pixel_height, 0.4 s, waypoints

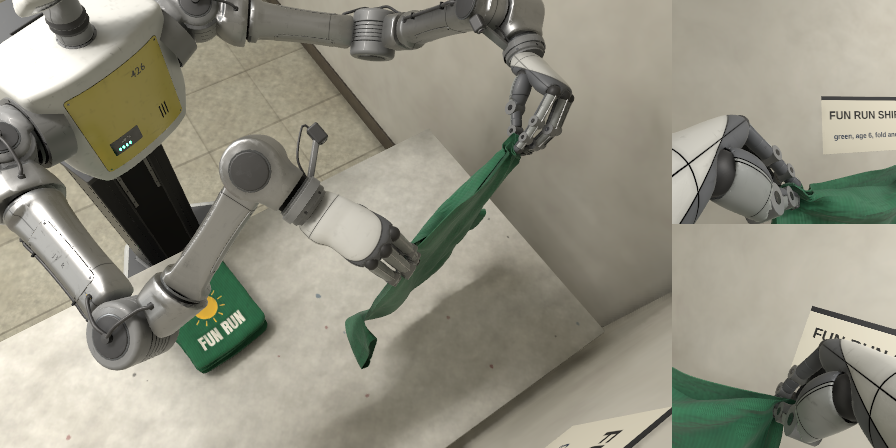R 108 604 264, 57 82 -8, 60 -48 -64, 0, tips 20 56 130, 25 65 137, 5 58 134, -11 54 132. L 311 603 464, -27 61 -75, -54 55 64, 0, tips 17 -43 135, 26 -57 136, 5 -53 136, -12 -52 132. Base. Camera 1165, 3 89 46, 100 -3 0

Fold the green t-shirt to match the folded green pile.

R424288540500500499500t502525485i496471487m500491495 L541170540500499500500t506459476i494525488m500514492r500500500 B500500500
